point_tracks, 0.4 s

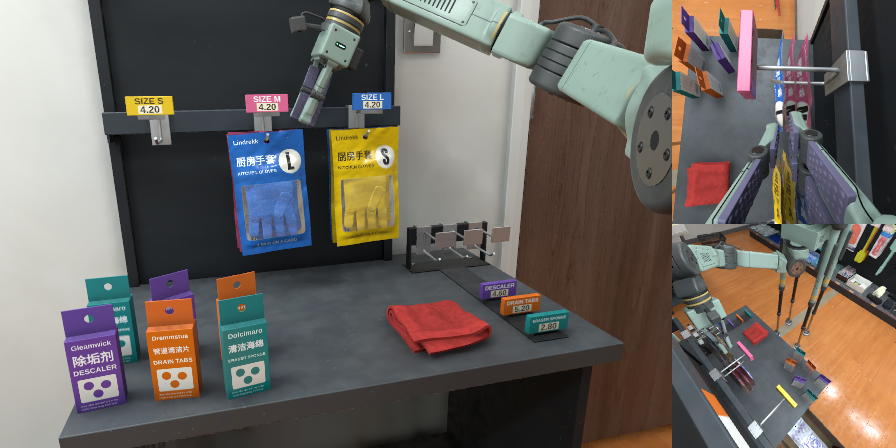R -52 -193 804, -41 89 19, -24 -30 92, 10. Base. Camera 1056, -2 -97 -26
0: (333.3, 46.3, 0.782)
1: (307.0, 113.3, 0.790)
2: (303.9, 111.9, 0.818)
base: (0.000, 0.000, 0.000)

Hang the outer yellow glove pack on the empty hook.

0: (375.8, 21.1, 0.793)
1: (349.0, 87.7, 0.805)
2: (344.0, 86.3, 0.835)
